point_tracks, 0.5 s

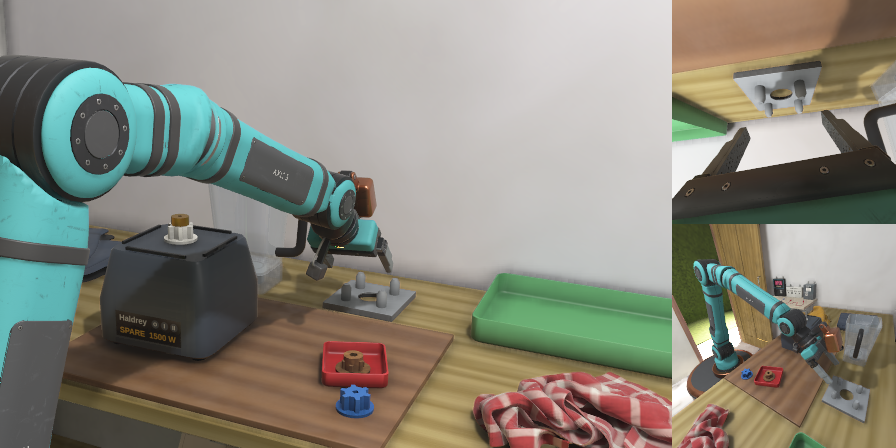R 40 68 1358, 27 49 83, -94 -5 34, 100. Camera 539, 3 -96 -28
0: (339.4, 229.0, 1.258)
1: (390.0, 263.9, 1.337)
2: (325.7, 259.1, 1.378)

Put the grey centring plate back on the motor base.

0: (341.3, 231.8, 1.259)
1: (391.8, 266.5, 1.338)
2: (327.8, 260.6, 1.380)
